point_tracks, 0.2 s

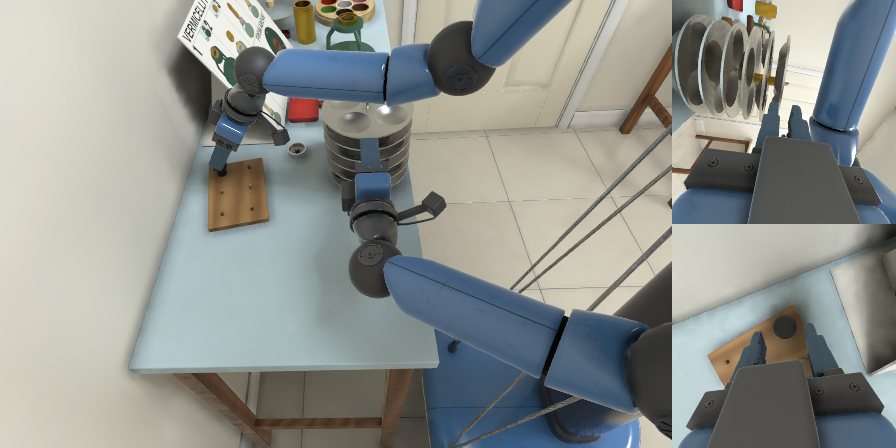R -233 -146 828, -47 46 75, 18 -78 59, 52. L 55 -119 660, 1 -80 60, -7 -60 -80, 16. Base. Camera 1442, -6 -61 -79
0: (238.1, 112.7, 0.738)
1: (215.1, 164.1, 0.807)
2: (227.1, 140.3, 0.849)
10: (372.1, 206.8, 0.588)
11: (368.5, 141.8, 0.646)
12: (368.5, 157.9, 0.674)
base: (0.000, 0.000, 0.000)

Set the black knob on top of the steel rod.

0: (234.4, 121.0, 0.756)
1: (212.2, 170.5, 0.825)
2: (224.1, 146.9, 0.868)
10: (372.0, 207.0, 0.588)
11: (368.4, 141.9, 0.646)
12: (368.4, 158.0, 0.674)
